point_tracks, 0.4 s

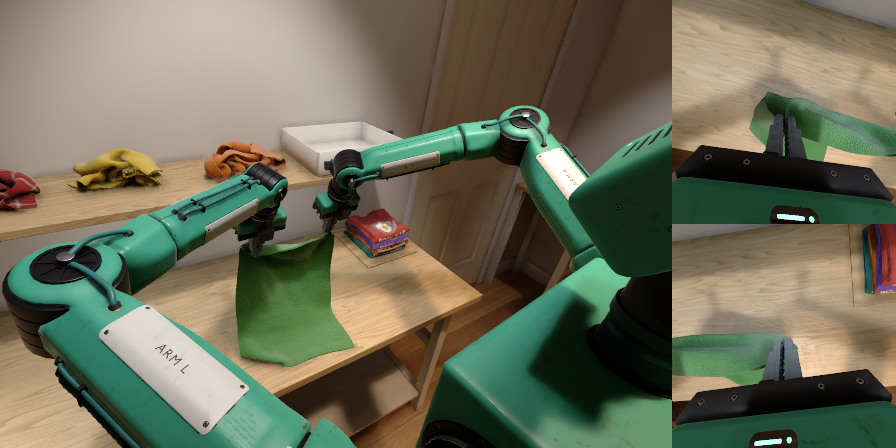R -22 7 929, -26 64 72, 83 -25 51, 3. L -195 55 821, -26 64 73, 83 -24 51, 4. Base. Camera 757, 7 -86 -51
0: (338.3, 195.0, 0.842)
1: (323.4, 226.5, 0.923)
2: (330.4, 224.4, 0.935)
10: (259.6, 213.3, 0.734)
11: (259.7, 244.2, 0.827)
12: (250.3, 247.0, 0.815)
base: (0.000, 0.000, 0.000)

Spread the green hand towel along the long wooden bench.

0: (335.0, 198.1, 0.859)
1: (320.6, 227.8, 0.942)
2: (326.6, 226.0, 0.952)
10: (257.5, 216.5, 0.751)
11: (256.6, 245.7, 0.845)
12: (248.9, 247.9, 0.834)
